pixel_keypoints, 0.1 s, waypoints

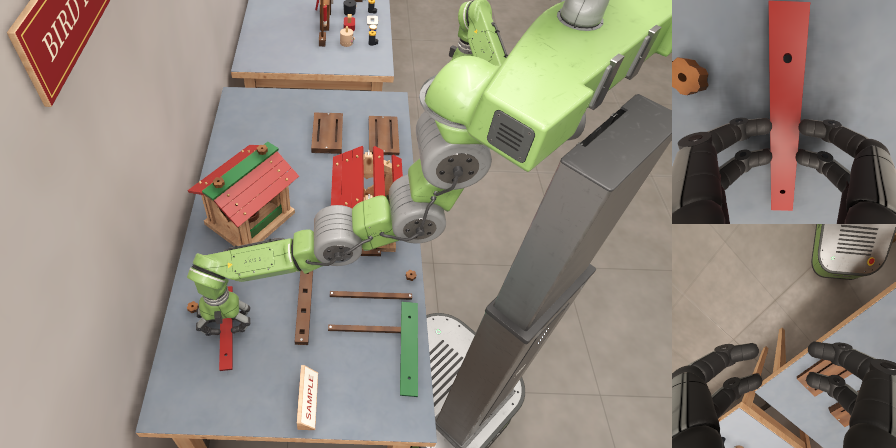R 379 -415 1687, -1 62 78, -66 58 -48, 48, tips 18 -32 131, 18 32 131, -18 32 131, -18 -32 130. L -280 262 1386, -1 63 78, 99 -9 8, 25, tips 18 21 130, 18 -20 130, -18 -20 130, -18 21 130. Base. Camera 1254, 1 -62 -78

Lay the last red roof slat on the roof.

R628250500627291501613309499t500500500i500501500m500501500r500500500 L385603492398639492385641493t500498499i500504499m500505498r500492497 B500501500
